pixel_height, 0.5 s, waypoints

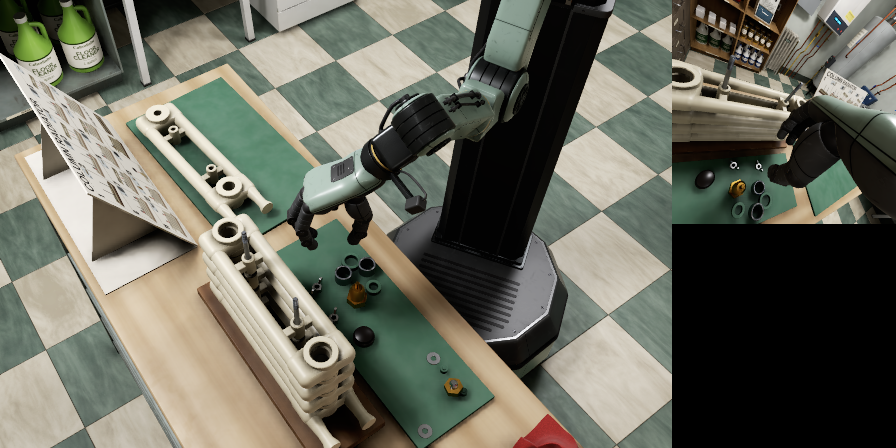R -8 923 686, -2 100 -1, -100 -2 -1, 47, tips 20 21 149, 31 87 150, 8 88 150, -14 48 79. Base. Camera 1126, 0 79 61, 100 0 0

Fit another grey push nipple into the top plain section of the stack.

R343258072501552498497t499503499i500500500m500500499r500500501 B500500500
